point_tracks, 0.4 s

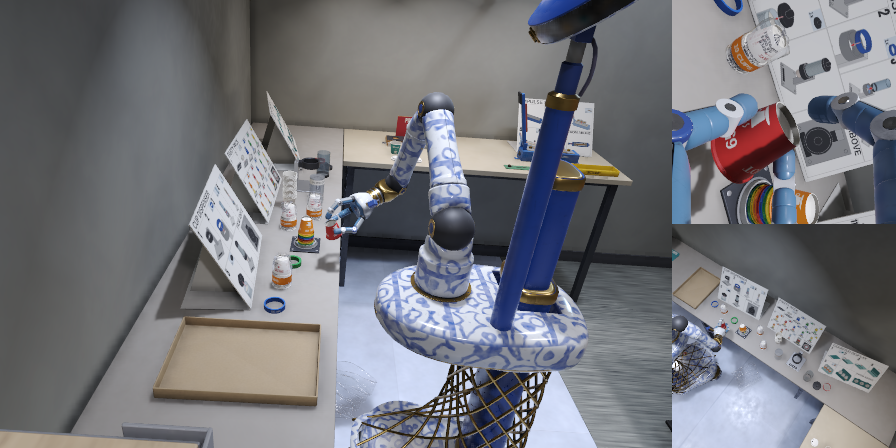R -12 -3 1554, -82 50 -27, -57 -75 35, 42, tips 0 -30 146, 24 14 145, -26 15 146. Base. Camera 877, 7 -88 -46
0: (362.3, 203.2, 1.587)
1: (336.8, 229.7, 1.544)
2: (325.4, 214.7, 1.565)
3: (0.000, -0.030, 0.146)
4: (0.024, 0.014, 0.145)
5: (-0.026, 0.015, 0.146)
base: (0.000, 0.000, 0.000)

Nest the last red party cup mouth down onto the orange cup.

0: (370.2, 211.1, 1.599)
1: (337.8, 224.8, 1.548)
2: (332.0, 209.4, 1.577)
3: (0.000, -0.028, 0.145)
5: (-0.024, 0.013, 0.145)
